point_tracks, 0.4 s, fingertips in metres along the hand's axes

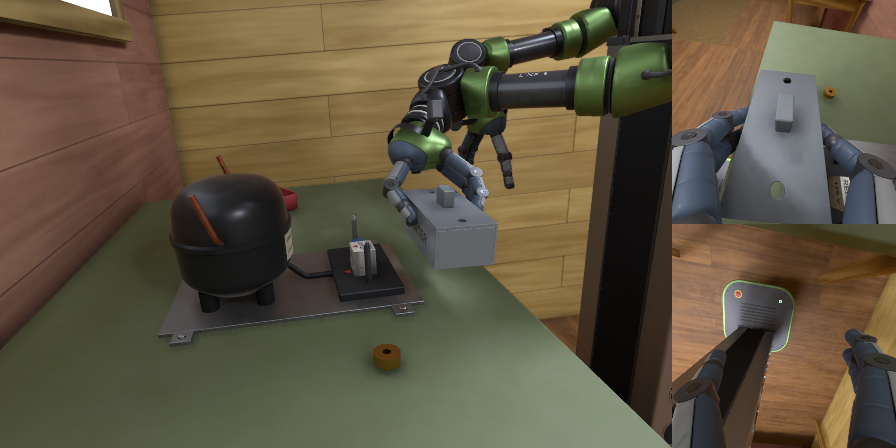R 313 -104 982, 7 94 32, -37 -28 89, 126, tips 0 -75 146, 12 74 147, -12 74 147. L 139 -16 612, 16 82 -55, -99 10 -13, 68, tips 0 42 145, 12 -44 147, -12 -44 147. Base. Camera 1154, -8 -94 -32
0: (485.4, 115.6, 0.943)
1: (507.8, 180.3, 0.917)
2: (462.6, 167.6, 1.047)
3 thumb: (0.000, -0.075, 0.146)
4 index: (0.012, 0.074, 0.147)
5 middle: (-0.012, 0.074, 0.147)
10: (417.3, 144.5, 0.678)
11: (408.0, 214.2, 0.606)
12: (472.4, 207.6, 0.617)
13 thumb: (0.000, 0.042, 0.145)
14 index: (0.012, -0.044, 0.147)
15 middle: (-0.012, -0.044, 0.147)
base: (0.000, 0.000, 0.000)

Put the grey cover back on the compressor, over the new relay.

0: (484.9, 115.7, 0.943)
1: (507.3, 180.4, 0.917)
2: (462.2, 167.7, 1.047)
10: (350.6, 127.6, 0.722)
11: (341.1, 189.0, 0.649)
12: (392.3, 183.2, 0.658)
13 thumb: (0.000, 0.019, 0.141)
14 index: (0.012, -0.024, 0.145)
15 middle: (-0.012, -0.023, 0.145)
